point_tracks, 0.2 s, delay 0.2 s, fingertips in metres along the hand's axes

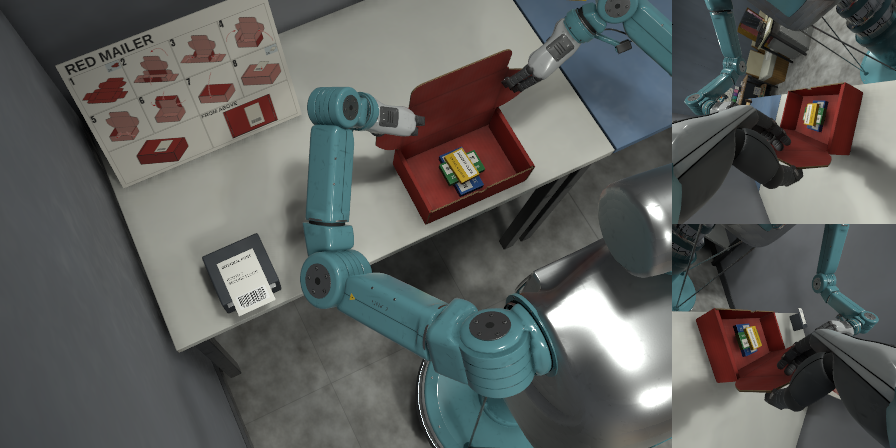R 364 -292 1330, -32 10 94, -68 66 -30, 36, tips 15 22 125, 21 72 125, 4 72 125. L 108 -184 1292, 4 -6 100, -100 -3 3, 36, tips 15 -21 124, 21 -72 125, 4 -73 125. Base. Camera 2122, 0 -34 -94
0: (558.1, 54.7, 1.217)
1: (528.2, 66.6, 1.339)
2: (511.2, 83.5, 1.322)
3 thumb: (0.015, 0.022, 0.125)
4 index: (0.021, 0.072, 0.125)
5 middle: (0.004, 0.072, 0.125)
10: (394.9, 121.3, 1.172)
11: (376.8, 126.5, 1.293)
12: (406.3, 127.1, 1.291)
13 thumb: (0.015, -0.021, 0.124)
14 index: (0.021, -0.072, 0.125)
15 middle: (0.004, -0.073, 0.125)
base: (0.000, 0.000, 0.000)

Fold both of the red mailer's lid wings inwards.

0: (557.9, 57.4, 1.211)
1: (531.8, 72.9, 1.334)
2: (510.5, 84.1, 1.317)
3 thumb: (0.015, 0.022, 0.124)
10: (399.7, 122.1, 1.167)
11: (381.2, 133.3, 1.287)
12: (409.5, 126.3, 1.286)
13 thumb: (0.015, -0.022, 0.124)
15 middle: (0.004, -0.071, 0.125)
